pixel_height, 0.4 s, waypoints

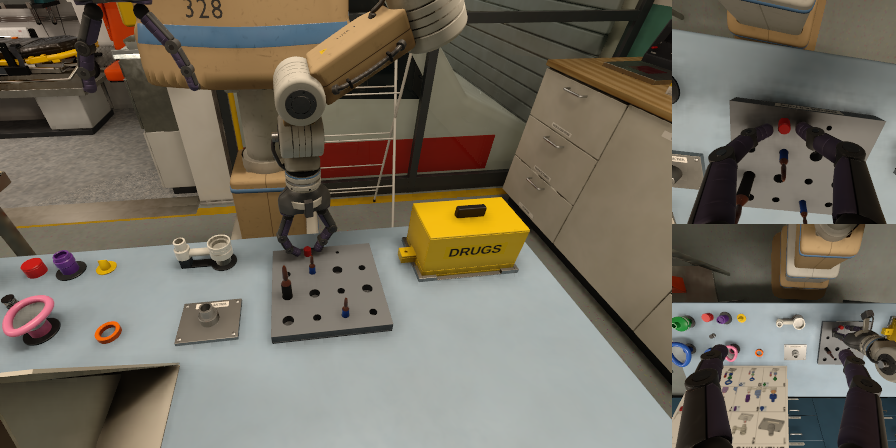R -285 159 524, 0 100 0, 100 0 9, 126, tips 0 -74 146, 0 74 147. L -53 464 496, 0 100 0, 95 0 30, 25, tips 0 22 146, 0 -20 146. Base. Camera 505, 0 63 78, 100 -1 0

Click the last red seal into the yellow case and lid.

R140081347500500500500 L306247041500500500491t500495500i500504500 B500500500
